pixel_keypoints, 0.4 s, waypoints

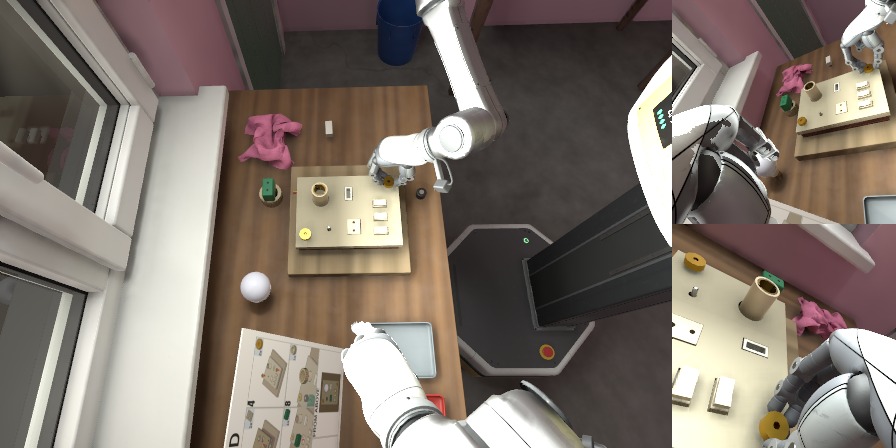R 119 -99 882, 3 37 93, -94 -31 16, 18, tips 16 32 134, 26 68 135, 8 66 135, -12 46 60. L 61 197 548, 3 37 93, 50 80 -33, 74, tips 9 10 133, 16 -112 134, 6 -47 80, -11 -43 71. Base. Camera 871, -3 -37 -93

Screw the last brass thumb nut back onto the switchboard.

R558390497562432501542434494t499495500i500505500m500506500r500500501 L551705500t500500500i500500500m500501500r500500500 B500500500
